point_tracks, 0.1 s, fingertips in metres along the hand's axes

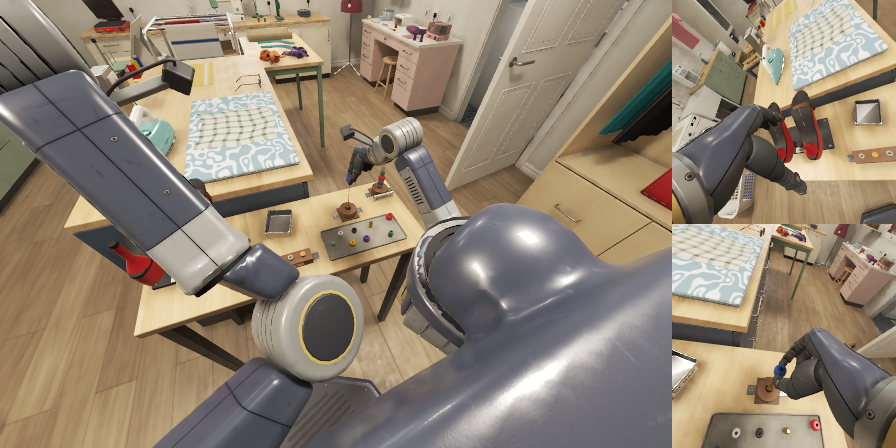R 43 -139 693, -35 61 71, -3 -76 64, 7, tips 15 31 124, 15 61 125, 7 45 63, -10 42 56, -22 42 51. L -284 -54 379, 0 65 76, 63 59 -50, 96, tips 15 12 123, 21 -106 124, 4 -106 125, -13 -107 122, -28 -104 102. Camera 598, 0 -65 -76
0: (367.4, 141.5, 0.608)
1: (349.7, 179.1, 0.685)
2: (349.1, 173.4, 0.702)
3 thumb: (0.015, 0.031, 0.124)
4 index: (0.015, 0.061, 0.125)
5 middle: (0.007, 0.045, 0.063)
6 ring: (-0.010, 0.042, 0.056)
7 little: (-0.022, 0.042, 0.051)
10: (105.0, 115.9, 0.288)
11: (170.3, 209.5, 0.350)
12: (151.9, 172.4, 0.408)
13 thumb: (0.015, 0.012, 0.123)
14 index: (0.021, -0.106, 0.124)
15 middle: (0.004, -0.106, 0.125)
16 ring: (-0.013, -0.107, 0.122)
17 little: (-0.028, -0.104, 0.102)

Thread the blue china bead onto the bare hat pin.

0: (365.8, 154.7, 0.639)
1: (348.9, 188.5, 0.718)
2: (348.5, 184.2, 0.731)
3 thumb: (0.016, 0.046, 0.120)
4 index: (0.017, 0.048, 0.121)
7 little: (-0.021, 0.041, 0.051)
10: (105.0, 116.0, 0.288)
11: (170.4, 209.5, 0.350)
12: (151.9, 172.4, 0.408)
